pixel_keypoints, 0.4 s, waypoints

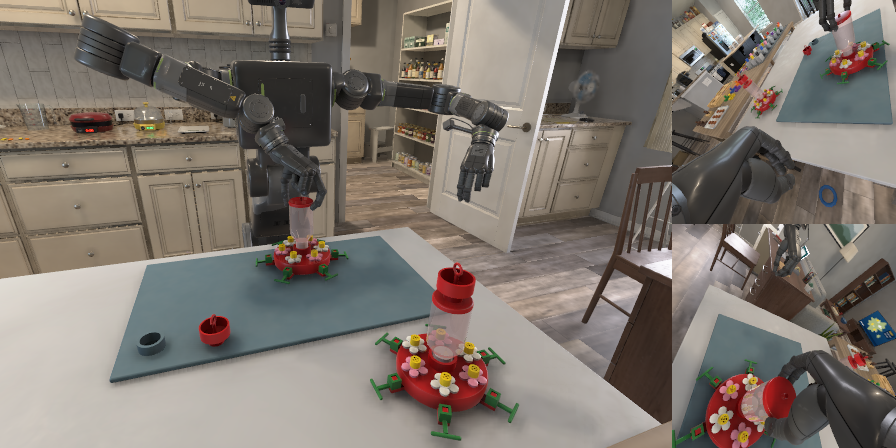R -81 -51 842, -5 95 32, 98 11 -17, 51, tips 16 12 124, 24 78 125, 6 77 125, -10 43 56, -22 42 50. L 345 -75 948, -3 92 39, 46 -33 82, 4, tips 15 -37 124, 24 -56 125, 6 -56 125, -10 -40 66, -21 -39 59. Base. Camera 462, 2 -92 -39

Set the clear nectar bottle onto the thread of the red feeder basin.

R464395488462464521469475480t501528495i498486498m500486496r500500501l500500500 L635390498628455498626458498t500500500i500500500m500500500r500500499l500500500 B500500500
